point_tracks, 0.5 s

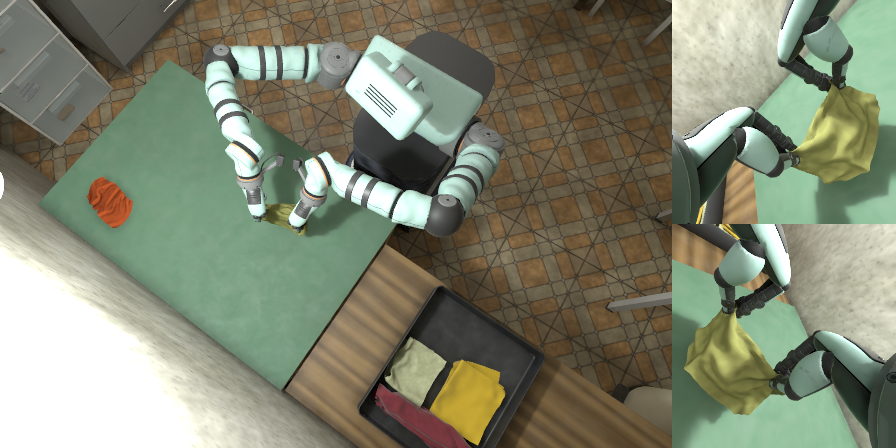R -193 -28 1177, 1 27 96, 5 96 -27, 0, tips 12 28 103, 17 36 103, 4 36 104. L -95 -2 1170, -1 27 96, 54 -81 23, 0, tips 13 -27 103, 18 -38 104, 4 -35 103. Base. Camera 1245, -1 -25 -97
0: (254.3, 197.8, 1.062)
1: (262.7, 209.0, 1.180)
2: (262.7, 216.2, 1.175)
3: (0.012, 0.028, 0.103)
4: (0.017, 0.036, 0.103)
5: (0.004, 0.036, 0.104)
10: (295.6, 208.5, 1.054)
11: (301.3, 219.0, 1.172)
12: (297.0, 225.1, 1.168)
13: (0.013, -0.027, 0.103)
14: (0.018, -0.038, 0.104)
15: (0.004, -0.035, 0.103)
base: (0.000, 0.000, 0.000)

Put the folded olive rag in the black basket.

0: (268.3, 195.5, 1.042)
1: (275.6, 207.6, 1.160)
2: (274.9, 214.8, 1.154)
3: (0.017, 0.059, 0.088)
4: (0.014, 0.018, 0.091)
5: (0.005, 0.027, 0.098)
10: (309.1, 211.0, 1.031)
11: (313.6, 221.7, 1.149)
12: (308.6, 227.5, 1.145)
13: (0.017, -0.058, 0.089)
14: (0.014, -0.018, 0.091)
15: (0.005, -0.028, 0.098)
